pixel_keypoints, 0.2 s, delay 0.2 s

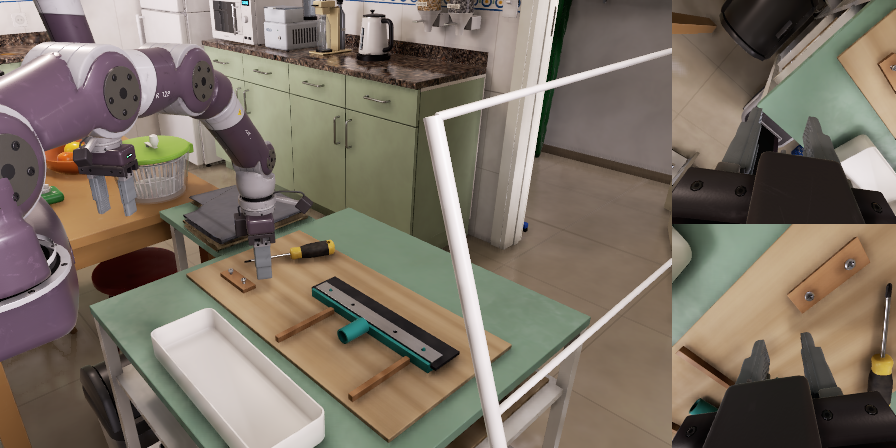R -143 84 1064, 2 90 43, -21 -42 88, 36. L -426 -33 1055, 1 90 44, 98 8 -19, 46. Base. Camera 616, -1 -90 -44

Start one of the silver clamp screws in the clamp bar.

R402471522410562523404543519 L269385500 B500500500
